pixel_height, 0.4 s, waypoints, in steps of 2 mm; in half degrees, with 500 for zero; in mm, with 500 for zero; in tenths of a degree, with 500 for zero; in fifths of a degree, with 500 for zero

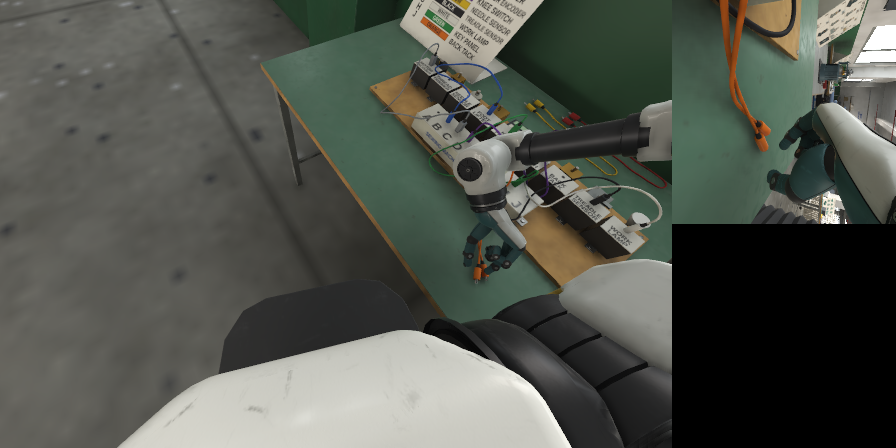R 329 478 113, -25 72 -65, 93 0 -36, 16, tips 15 25 124, 15 69 125, 6 44 74, -10 40 66, -22 39 59. Base. Head -12 57. Camera 524, 3 92 40, 100 -3 0

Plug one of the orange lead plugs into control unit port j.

R475268012500501500499i500500500m500500500r500500500l500500500 B500500500
